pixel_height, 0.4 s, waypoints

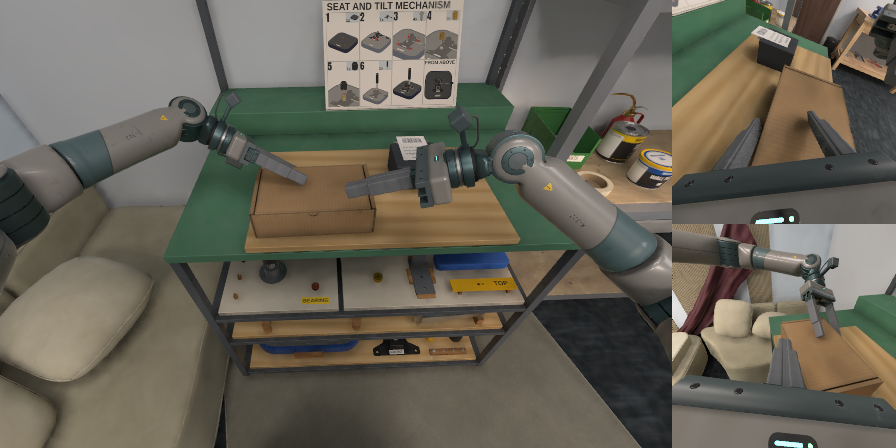R 28 366 438, -91 38 16, 22 13 97, 0. L -98 455 603, 82 57 3, 30 -39 -87, 83. Base. Camera 548, -1 72 69, 100 1 0

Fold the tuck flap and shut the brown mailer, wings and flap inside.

R352189182500500500501 L297174090505504501499 B500500500
